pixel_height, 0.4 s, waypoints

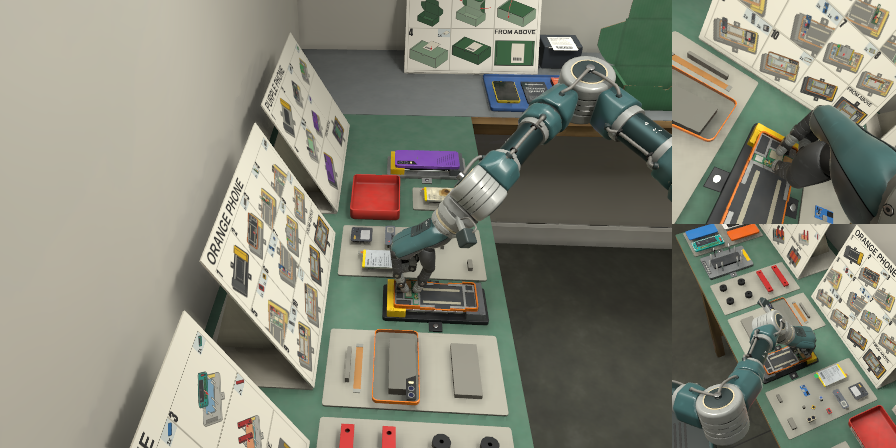R 121 792 889, 0 100 -7, -99 1 15, 1, tips 14 35 125, 16 55 126, 6 45 63, -11 43 56, -22 42 51. Base. Camera 833, -1 59 81, 100 2 0

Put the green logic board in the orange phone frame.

R409286040499503500499t503515495i502487495m500500500r500500500l501499500 B500500500
